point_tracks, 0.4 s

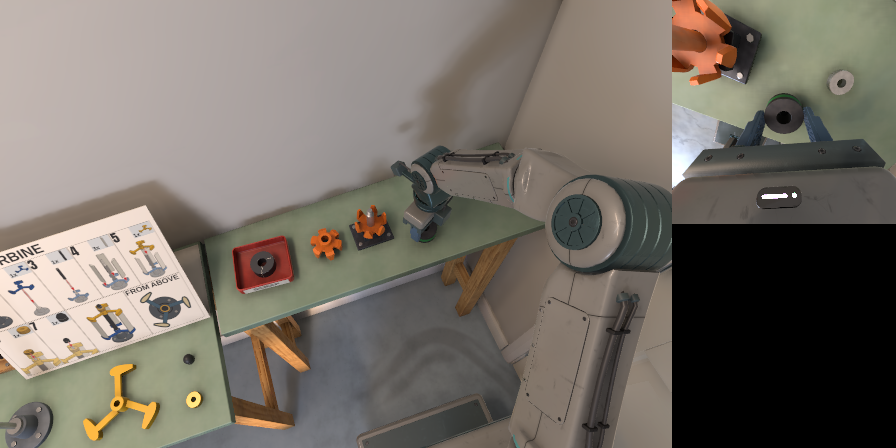R 201 5 956, 10 46 88, 67 -69 28, 55. Base. Camera 907, -11 -46 -88
0: (428.8, 198.4, 0.850)
1: (413.3, 236.9, 0.945)
2: (433.7, 214.1, 0.966)
base: (0.000, 0.000, 0.000)

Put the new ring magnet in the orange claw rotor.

0: (415.5, 176.0, 0.781)
1: (401.7, 218.2, 0.878)
2: (421.0, 197.2, 0.896)
